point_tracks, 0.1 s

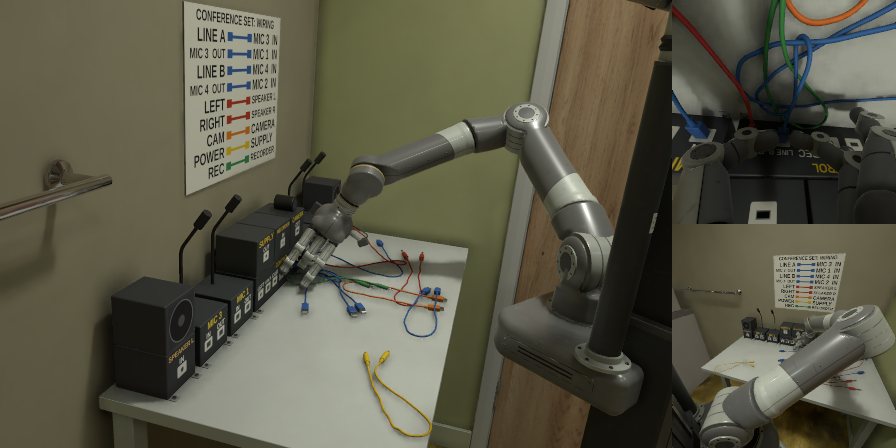R -83 99 1427, -57 77 30, -16 25 -95, 12, tips 0 -19 157, 30 94 176, 0 17 162, -30 94 176. Camera 574, 7 -95 -30
0: (329.0, 225.6, 1.391)
1: (304.0, 259.6, 1.443)
2: (301.2, 263.6, 1.412)
3: (0.000, -0.019, 0.157)
4: (0.030, 0.094, 0.176)
5: (0.000, 0.017, 0.162)
6: (-0.030, 0.094, 0.176)

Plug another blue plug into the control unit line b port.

0: (330.5, 224.5, 1.390)
1: (306.5, 257.9, 1.449)
2: (301.9, 263.7, 1.403)
3: (0.000, -0.029, 0.158)
4: (0.030, 0.111, 0.167)
5: (0.000, 0.024, 0.161)
6: (-0.030, 0.110, 0.168)
